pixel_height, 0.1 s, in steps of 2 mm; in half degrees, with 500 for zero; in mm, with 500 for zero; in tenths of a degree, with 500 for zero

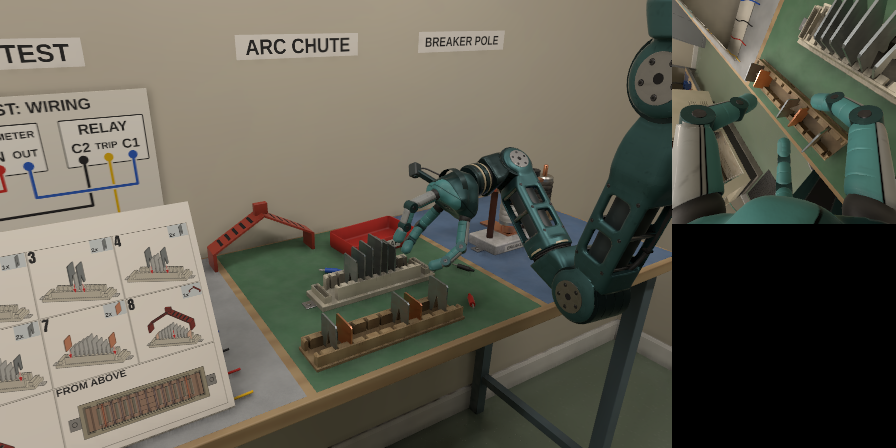R 137 367 782, -62 71 -34, 62 70 34, 72, tips 0 -44 152, 38 22 152, -38 22 152. Base. Camera 1361, 0 38 93, 100 1 0

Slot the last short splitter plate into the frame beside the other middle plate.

R431262486499500501499t500500500i500500500m500500500 B500500500
